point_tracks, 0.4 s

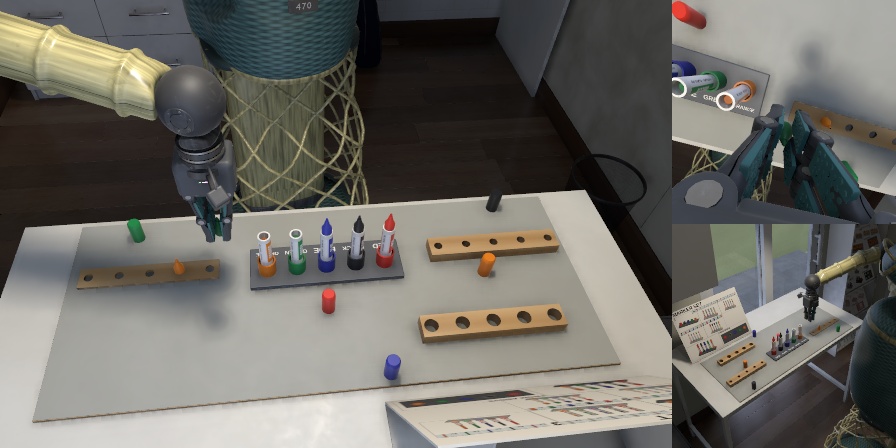R -186 -2 835, -2 65 76, -99 7 -9, 12. Camera 781, 2 -65 -76
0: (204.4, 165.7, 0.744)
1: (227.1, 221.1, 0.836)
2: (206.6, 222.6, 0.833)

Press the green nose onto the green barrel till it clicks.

0: (269.8, 152.7, 0.732)
1: (282.3, 210.5, 0.824)
2: (269.2, 211.5, 0.822)
